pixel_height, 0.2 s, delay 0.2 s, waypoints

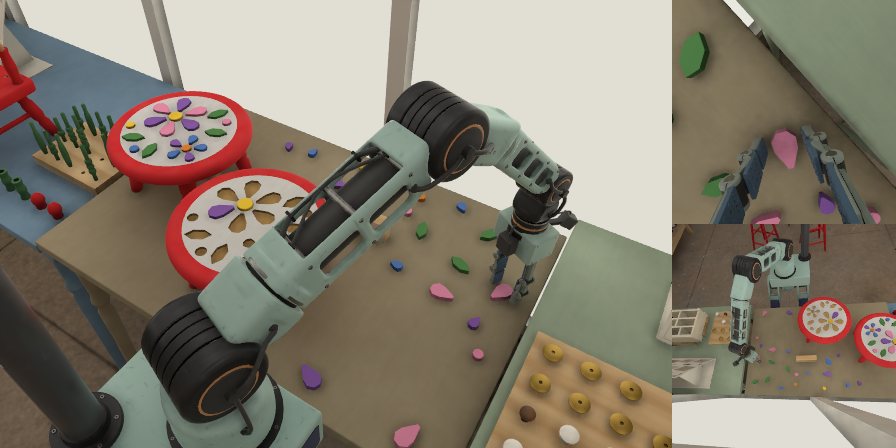R 335 889 670, 0 100 -1, 48 -1 -88, 47. Base. Camera 917, -1 73 69, 100 1 0

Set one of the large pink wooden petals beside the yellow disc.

R506283028500500500453 B500500500
